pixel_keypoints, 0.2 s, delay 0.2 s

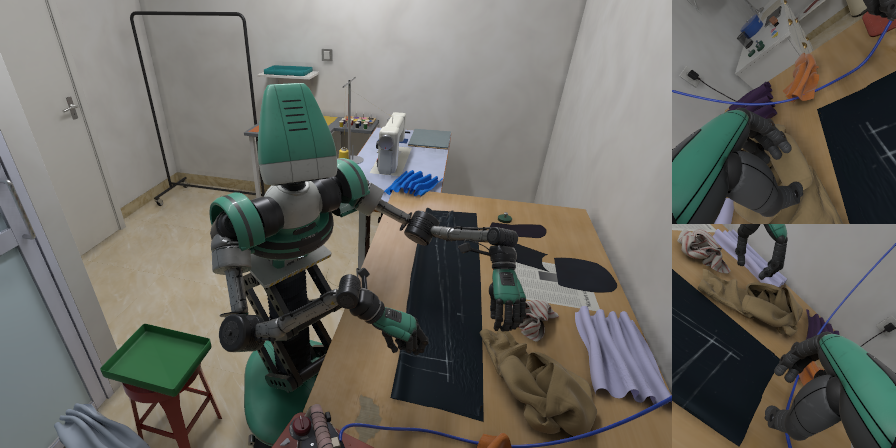R 169 303 1012, 19 86 47, 97 -8 -23, 36, tips 15 22 124, 24 72 126, 7 72 125, -10 40 66, -21 39 59. L 426 256 1098, -1 92 39, 8 -38 92, 36, tips 15 -22 124, 21 -72 125, 4 -72 125, -13 -73 122, -27 -75 109. Base. Camera 1731, -1 -86 -51

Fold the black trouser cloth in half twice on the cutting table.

R575612529570668526590665531t500500500i500500500m500500500r500500500l500500500 L665584501655631504661653497t500500500i500500500m500500500l500500500 B503489465
